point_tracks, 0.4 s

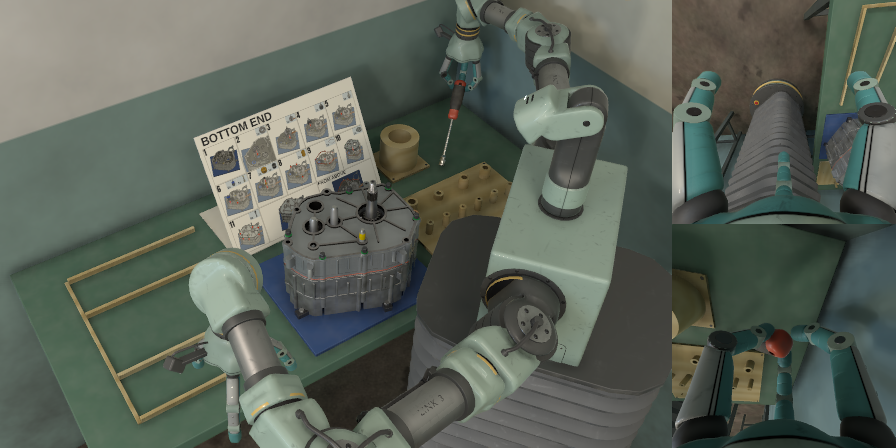R 327 -371 2009, 1 68 74, 97 -18 15, 24, tips 0 -21 146, 15 9 145, -18 12 146. L -143 243 1151, -1 71 71, -85 -37 37, 142, tips 0 82 146, 71 -41 147, -71 -41 147. Base. Camera 1295, 0 -71 -70
0: (464.6, 43.2, 1.920)
1: (451.5, 83.2, 2.006)
2: (467.4, 80.7, 2.012)
3: (0.000, -0.021, 0.146)
4: (0.015, 0.009, 0.145)
5: (-0.018, 0.012, 0.146)
10: (233.4, 336.1, 1.067)
11: (198.0, 360.7, 1.181)
12: (285.0, 409.0, 1.122)
13: (0.000, 0.082, 0.146)
14: (0.071, -0.041, 0.147)
15: (-0.071, -0.041, 0.147)
base: (0.000, 0.000, 0.000)

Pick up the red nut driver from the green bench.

0: (466.5, 25.5, 1.875)
1: (455.3, 67.8, 1.957)
2: (466.2, 66.4, 1.962)
3: (0.000, -0.019, 0.146)
5: (-0.015, 0.008, 0.144)
10: (233.3, 336.3, 1.066)
11: (197.9, 360.7, 1.181)
12: (284.9, 409.1, 1.122)
13: (0.000, 0.082, 0.147)
